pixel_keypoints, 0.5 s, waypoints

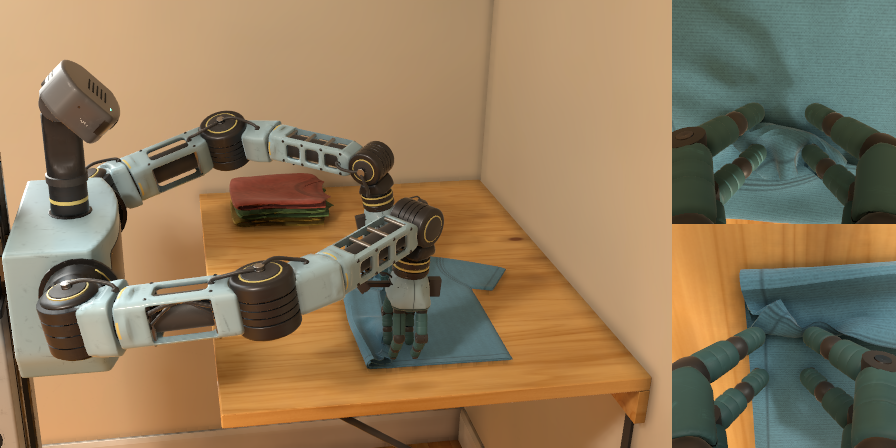R 110 201 1588, -8 92 38, -16 -39 91, 27, tips 19 -21 131, 19 22 131, -19 21 131, -19 -20 131. L 105 85 1844, 18 89 41, 16 39 -91, 29, tips 19 23 131, 19 -22 131, -19 -22 131, -19 23 131. Base. Camera 835, 1 -92 -39

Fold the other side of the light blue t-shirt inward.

R573582497569693493561666501t500493500i500507500m500507500r500492500 L542478504557572499549550508t500510500i500489500m500489500r500511500 B500500500
